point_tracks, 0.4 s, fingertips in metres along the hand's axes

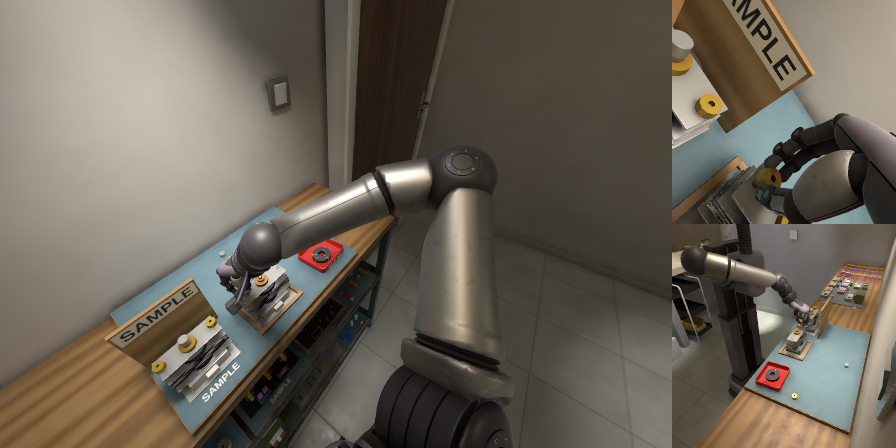R -203 142 519, 1 74 67, -89 -30 34, 11, tips 12 27 104, 20 50 105, 5 51 105, -8 36 47. Base. Camera 584, 0 -74 -67
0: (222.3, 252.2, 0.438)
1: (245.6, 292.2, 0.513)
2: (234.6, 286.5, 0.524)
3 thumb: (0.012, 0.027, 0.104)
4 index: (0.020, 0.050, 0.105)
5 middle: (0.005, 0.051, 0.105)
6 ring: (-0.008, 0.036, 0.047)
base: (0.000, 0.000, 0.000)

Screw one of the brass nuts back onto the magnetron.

0: (223.5, 254.1, 0.442)
1: (244.4, 292.6, 0.519)
2: (237.4, 288.9, 0.526)
3 thumb: (0.014, 0.039, 0.100)
4 index: (0.019, 0.044, 0.103)
5 middle: (0.005, 0.045, 0.102)
